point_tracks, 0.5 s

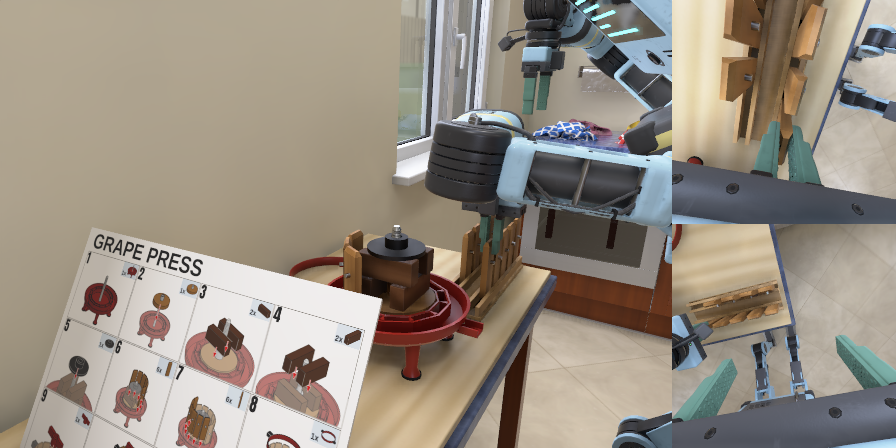R 434 -256 1057, 1 95 31, 57 -26 78, 110. L 305 45 960, 1 95 31, 83 16 -54, 11. Base. Camera 1264, -1 -95 -31
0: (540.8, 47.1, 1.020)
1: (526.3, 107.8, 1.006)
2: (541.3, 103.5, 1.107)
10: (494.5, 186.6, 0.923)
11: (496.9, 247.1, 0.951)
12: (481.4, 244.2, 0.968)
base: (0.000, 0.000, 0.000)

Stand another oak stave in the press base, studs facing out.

0: (541.0, 46.9, 1.019)
1: (526.4, 107.7, 1.006)
2: (541.4, 103.4, 1.107)
10: (476.0, 147.2, 0.905)
11: (476.5, 209.1, 0.940)
12: (465.9, 208.6, 0.945)
